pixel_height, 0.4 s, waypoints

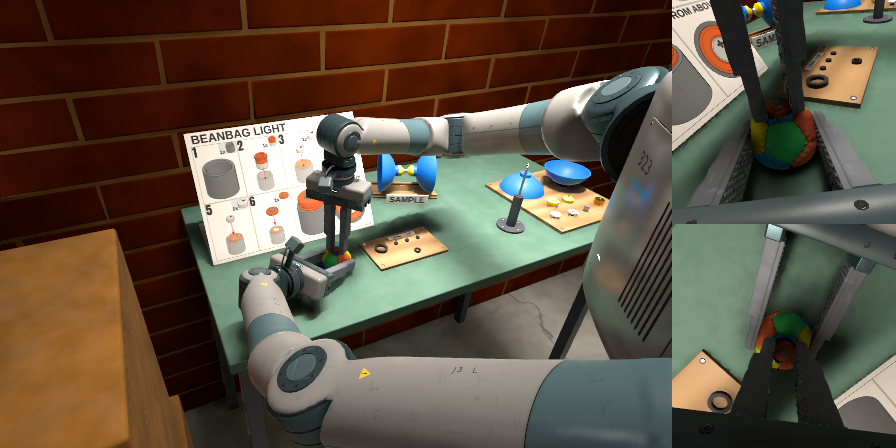R 13 557 763, 0 100 -1, -90 0 44, 20. L 17 596 766, 56 31 77, 81 0 -59, 56. Base. Camera 616, 1 55 84, 100 -2 0

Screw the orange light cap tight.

R336244061501500500515 L337258020500500500498 B500500500
